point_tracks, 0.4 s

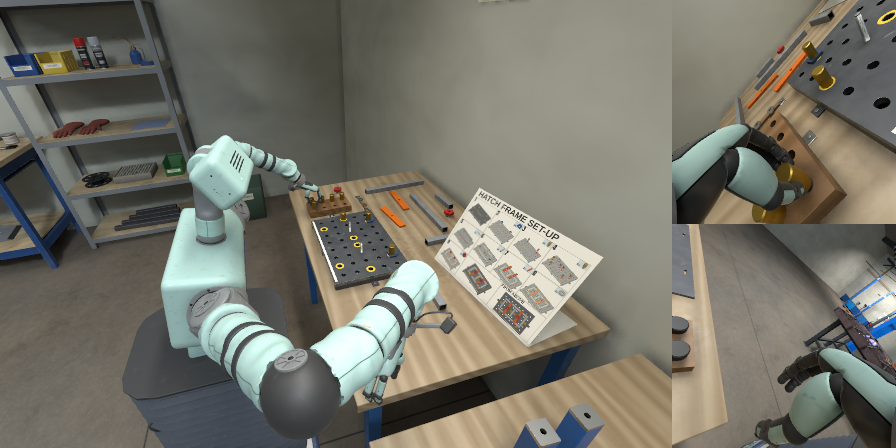R 94 304 610, 5 84 54, -64 44 -63, 45, tips 12 10 104, 18 68 105, 3 68 106. L -103 -97 1501, 5 84 55, -96 19 -19, 17, tips 13 -25 104, 17 -56 105, 3 -55 105. Base. Camera 762, -5 -84 -54
0: (387.1, 344.0, 0.546)
1: (394.0, 372.1, 0.631)
2: (375.0, 398.3, 0.590)
3: (0.012, 0.010, 0.104)
4: (0.018, 0.068, 0.105)
5: (0.003, 0.068, 0.106)
10: (310.3, 178.4, 1.435)
11: (308.8, 202.8, 1.497)
12: (316.7, 201.4, 1.504)
13: (0.013, -0.025, 0.104)
14: (0.017, -0.056, 0.105)
15: (0.003, -0.055, 0.105)
base: (0.000, 0.000, 0.000)

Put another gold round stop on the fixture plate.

0: (387.0, 344.4, 0.545)
1: (394.0, 372.4, 0.630)
2: (374.8, 398.7, 0.589)
4: (0.018, 0.069, 0.105)
5: (0.003, 0.069, 0.106)
10: (312.0, 165.6, 1.401)
11: (312.0, 190.8, 1.464)
12: (316.9, 190.0, 1.468)
13: (0.013, -0.036, 0.101)
14: (0.017, -0.050, 0.104)
15: (0.003, -0.051, 0.104)
